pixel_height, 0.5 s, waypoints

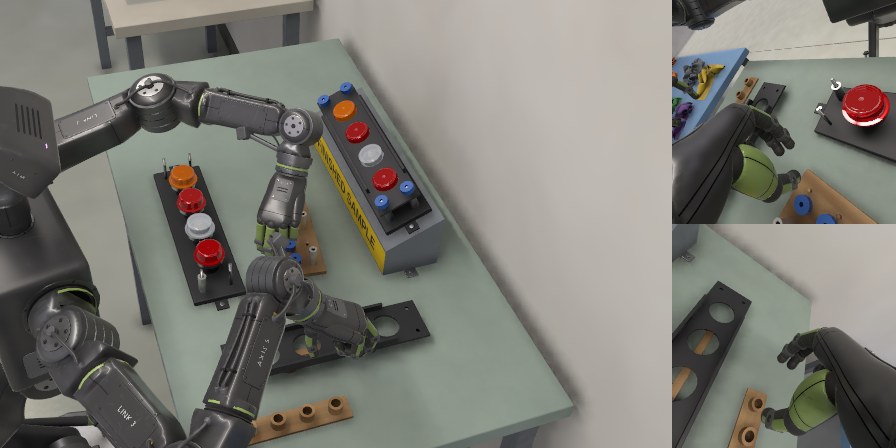R 56 1125 872, -1 100 -1, 98 1 19, 57, tips 15 10 124, 24 83 125, 6 83 125, -10 40 66, -21 39 60. L -63 1167 1148, -1 100 -1, 29 2 96, 24, tips 14 -27 124, 24 -67 126, 6 -67 126, -10 -40 66, -22 -39 59. Base. Camera 1261, 3 70 72, 100 -5 0

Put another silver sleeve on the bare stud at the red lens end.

R336348136500500500501t500500500m500500500r500500500l501500500 L313233087501430498501t500500500i500500500m500500500r500500499l500500500 B500500500
